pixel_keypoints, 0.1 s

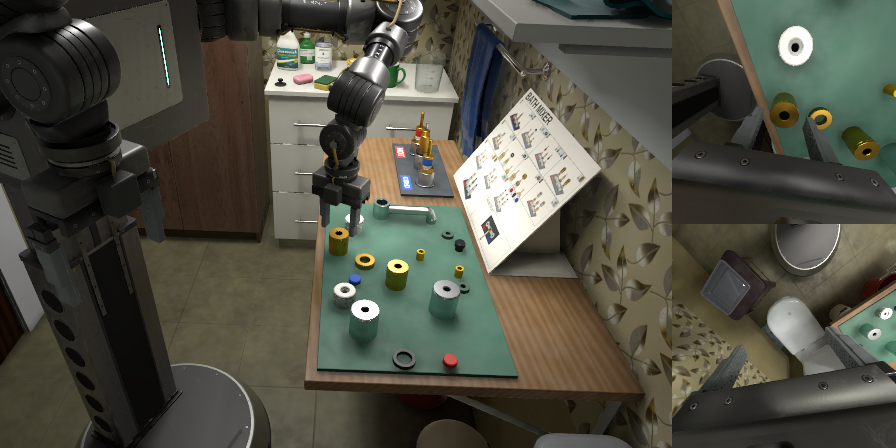R -242 39 537, -4 82 58, 44 -50 74, 110. L 7 3 1044, -3 81 58, 88 30 -38, 56. Base. Camera 1561, 4 -82 -58

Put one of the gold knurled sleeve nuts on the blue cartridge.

R252407500 L504441512518521512487505511 B500500500
